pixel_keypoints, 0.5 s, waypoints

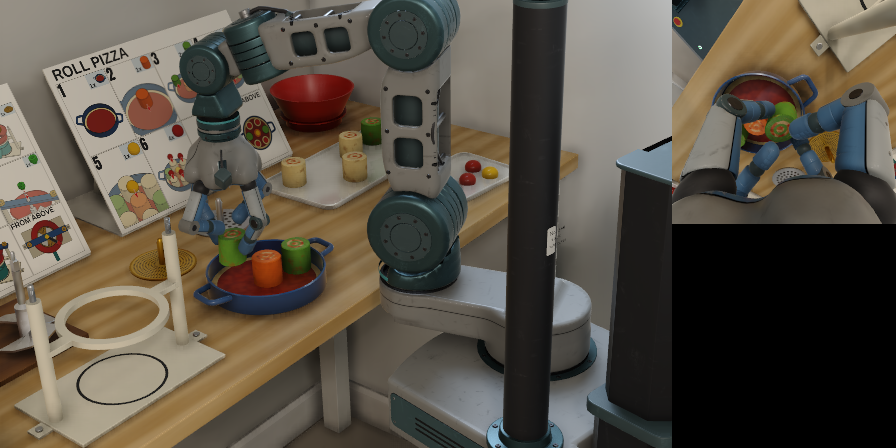R -152 20 1576, 5 90 44, -78 -24 57, 32, tips 0 -29 158, 21 0 125, 0 22 157, -21 0 125. Camera 812, -5 -90 -44

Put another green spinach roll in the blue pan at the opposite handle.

R388455516405572518387560513t500505498i500500500m500491496r500500500
